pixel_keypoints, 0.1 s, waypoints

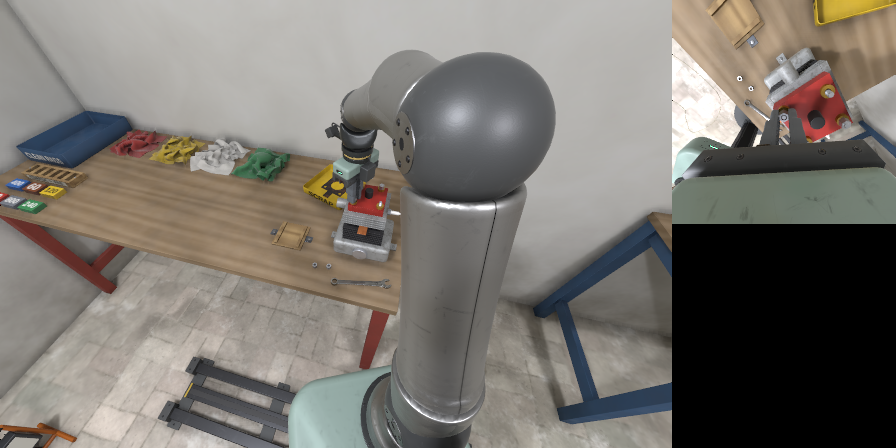R 47 -72 678, 0 66 75, 70 -54 47, 12. Head -10 48. Camera 680, 0 -66 -75

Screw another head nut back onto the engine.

R520398500510461500523452500 E499500
